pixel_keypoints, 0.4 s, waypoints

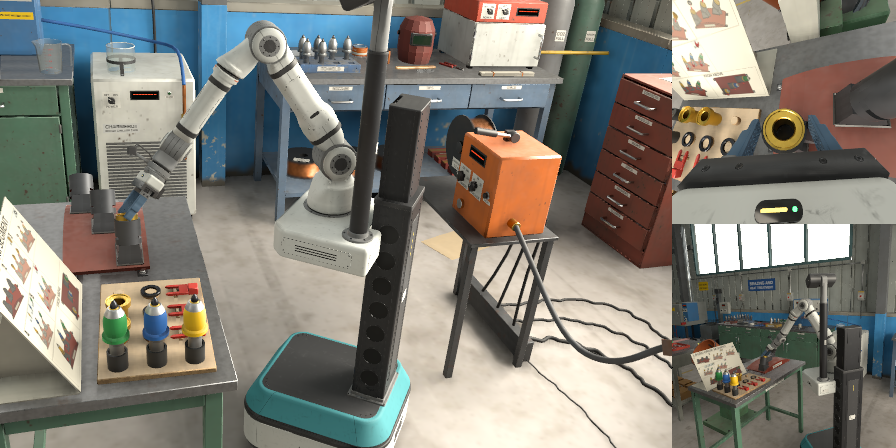R -561 -29 1837, -56 81 -14, -48 -18 86, 68. Base. Camera 999, 8 -89 -45

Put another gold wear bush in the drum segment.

R318425499295484498287475501 B500500500
